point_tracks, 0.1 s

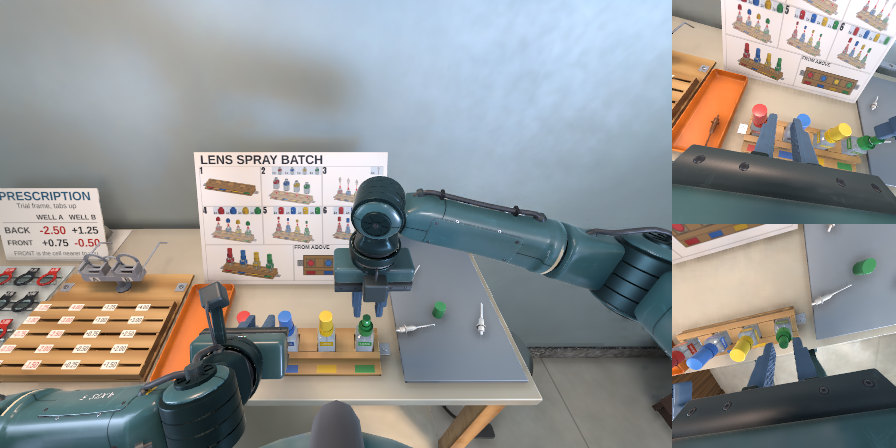R 53 141 497, 1 77 64, 100 -1 1, 25. L -119 157 470, -2 -4 100, 100 -1 2, 20. Base. Head 0 40. Camera 1361, 0 -76 -64
0: (372.4, 257.1, 0.420)
1: (353.5, 307.5, 0.497)
2: (380.5, 307.1, 0.497)
10: (235.3, 360.8, 0.350)
11: (272.3, 322.4, 0.470)
12: (246.7, 322.8, 0.470)
base: (0.000, 0.000, 0.000)
head: (0.001, 0.700)

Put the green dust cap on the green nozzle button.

0: (382.0, 240.4, 0.407)
1: (357.7, 294.9, 0.483)
2: (392.2, 294.5, 0.483)
10: (267.4, 395.0, 0.354)
11: (295.2, 329.4, 0.468)
12: (269.5, 329.8, 0.468)
head: (-0.001, 0.700)
